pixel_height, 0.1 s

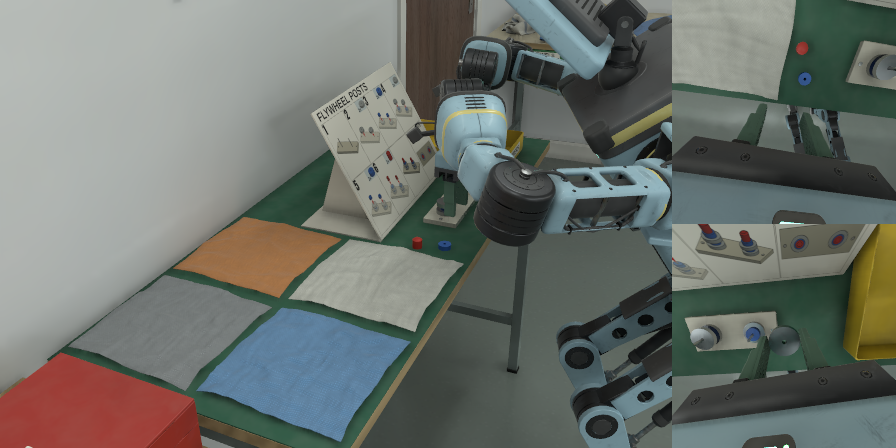R 275 624 1550, -11 99 5, 31 -2 95, 41. L 206 597 1224, -1 100 1, 53 0 85, 47. Base. Camera 721, -2 46 89, 100 4 0

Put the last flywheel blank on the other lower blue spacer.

R460159095500496500495 L455203124 B500500500
